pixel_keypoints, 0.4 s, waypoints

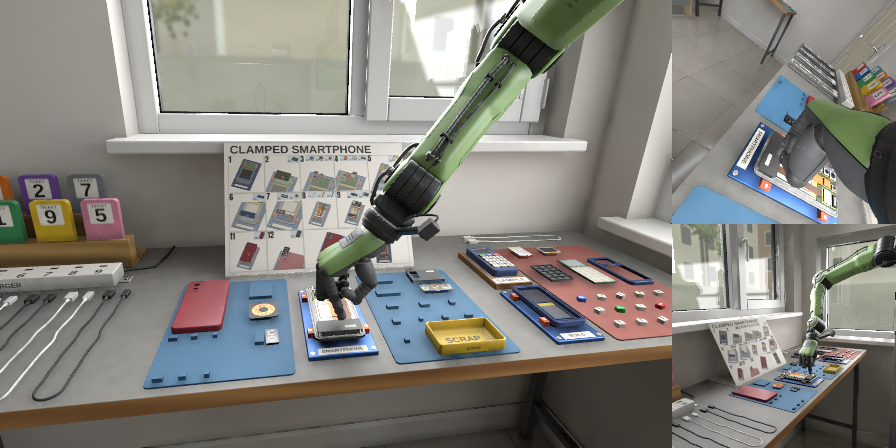R 10 139 614, -2 95 32, -99 3 -16, 0, tips 21 44 80, 17 48 124, 6 44 74, -10 40 66. Base. Camera 375, 2 -95 -32

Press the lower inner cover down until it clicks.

R506536506t500500500i500500500m500500500r500499500 B500500500
